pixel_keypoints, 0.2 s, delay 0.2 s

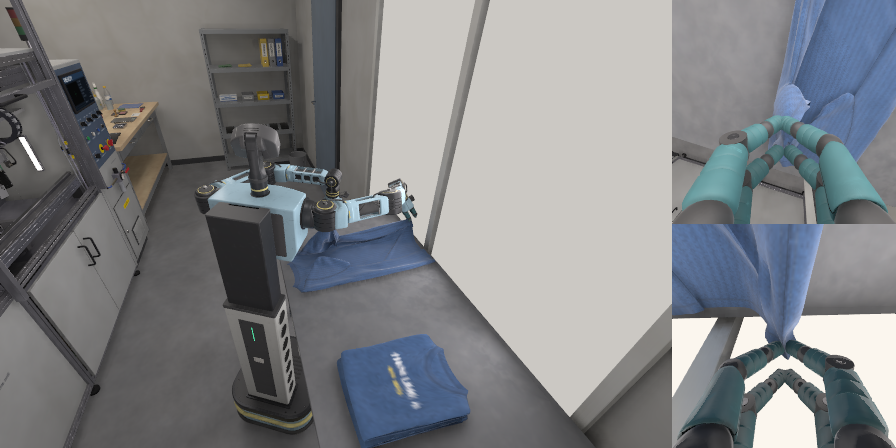R 398 -37 1618, 47 65 60, -27 -54 80, 0, tips 18 -6 131, 19 9 131, -19 6 132, -19 -4 132. L -25 -24 1456, -6 78 63, 53 56 -64, 0, tips 19 2 131, 19 -7 133, -19 -7 132, -19 8 133. Base. Camera 1810, 1 -83 -56

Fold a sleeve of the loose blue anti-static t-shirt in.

R567466494576490494574487494t500529480i500460468m500460466r500541463 L495459495495492495493488495t499471479i500542465m500542464r500458464 B500500500
